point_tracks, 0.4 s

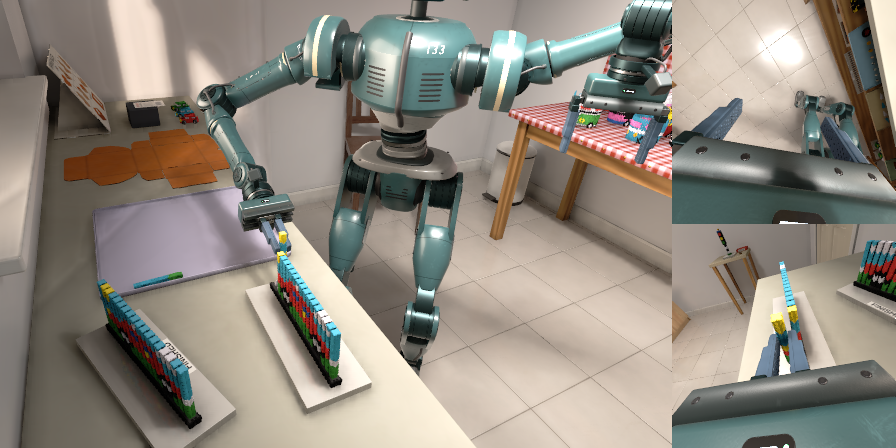R -112 45 917, 41 73 -54, -89 20 -41, 13. L 460 -127 773, -4 86 51, -95 -19 24, 110. Base. Camera 628, 4 -86 -51
0: (261.4, 203.3, 0.982)
1: (288.0, 243.1, 0.924)
2: (272.8, 246.7, 0.910)
10: (627.6, 78.2, 0.712)
11: (560.9, 143.6, 0.789)
12: (643.3, 155.1, 0.758)
base: (0.000, 0.000, 0.000)

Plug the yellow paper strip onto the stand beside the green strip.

0: (256.4, 210.4, 0.962)
1: (282.2, 251.5, 0.902)
2: (268.8, 254.7, 0.890)
10: (627.5, 78.1, 0.712)
11: (560.9, 143.5, 0.789)
12: (643.2, 155.0, 0.758)
